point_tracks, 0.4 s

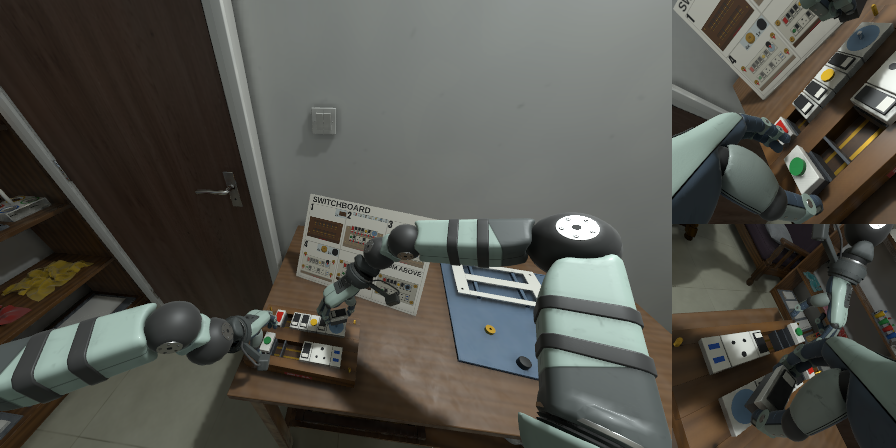R 5 228 558, 0 81 59, -96 16 -21, 38, tips 13 13 104, 20 64 105, 5 63 105, -8 36 47. L -172 283 549, 4 82 58, -18 57 -80, 60, tips 13 -4 104, 20 -76 105, 5 -76 105, -9 -34 55. Base. Camera 1413, 0 -81 -59
0: (337.3, 282.9, 0.488)
1: (348.1, 311.6, 0.564)
2: (325.6, 317.3, 0.551)
3: (0.013, 0.013, 0.104)
4: (0.020, 0.064, 0.105)
5: (0.005, 0.063, 0.105)
6: (-0.008, 0.036, 0.047)
10: (252.4, 309.1, 0.480)
11: (257.3, 355.2, 0.517)
12: (271.5, 323.1, 0.581)
13: (0.013, -0.004, 0.104)
14: (0.020, -0.076, 0.105)
15: (0.005, -0.076, 0.105)
16: (-0.009, -0.034, 0.055)
base: (0.000, 0.000, 0.000)

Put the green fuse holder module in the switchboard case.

0: (337.3, 282.9, 0.488)
1: (345.4, 312.3, 0.562)
2: (328.5, 316.5, 0.553)
3: (0.014, 0.027, 0.101)
4: (0.020, 0.057, 0.105)
5: (0.005, 0.056, 0.103)
10: (250.1, 311.7, 0.458)
11: (252.1, 361.5, 0.490)
12: (266.8, 330.3, 0.552)
13: (0.013, -0.010, 0.104)
14: (0.020, -0.073, 0.105)
15: (0.005, -0.073, 0.105)
16: (-0.008, -0.034, 0.055)
